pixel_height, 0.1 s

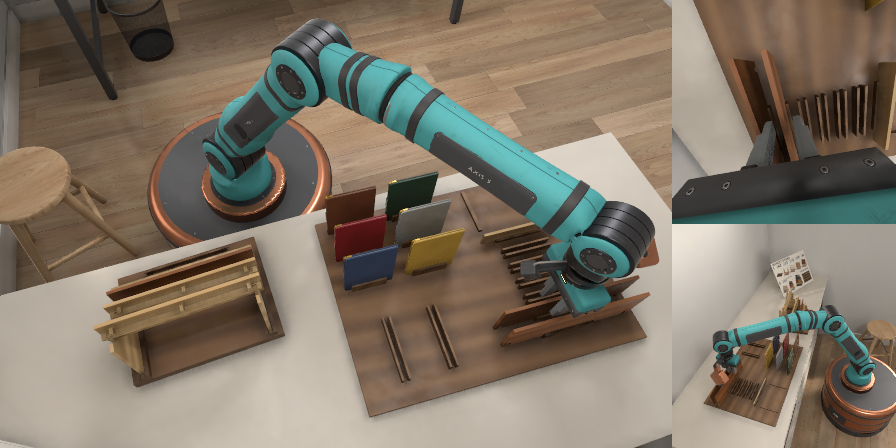R 371 836 329, 0 100 0, -26 0 97, 26. Base. Camera 930, -1 86 50, 100 1 0

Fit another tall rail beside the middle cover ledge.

R550301084500500500500 B500500500
